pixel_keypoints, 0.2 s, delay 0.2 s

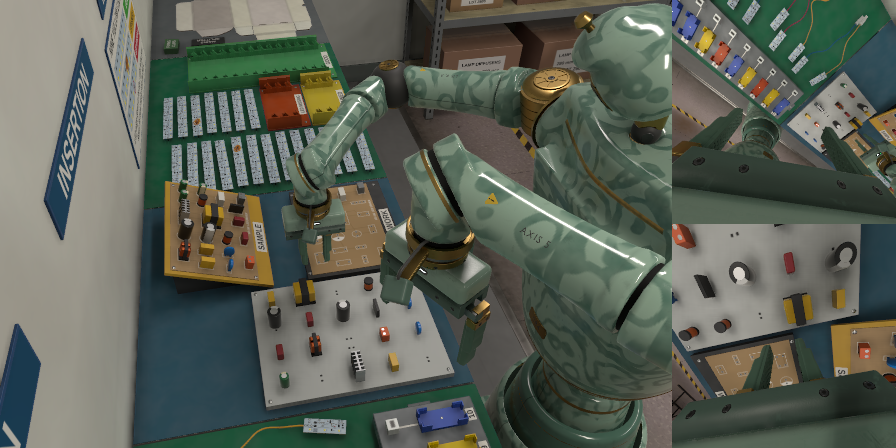R -40 62 1200, 1 74 68, -98 14 -14, 32. L 106 114 721, 0 74 68, -66 -51 55, 110. Base. Camera 931, -1 -74 -68

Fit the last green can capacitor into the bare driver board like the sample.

R463533432480600437452606436 L600535500550597500632694500 B500500500
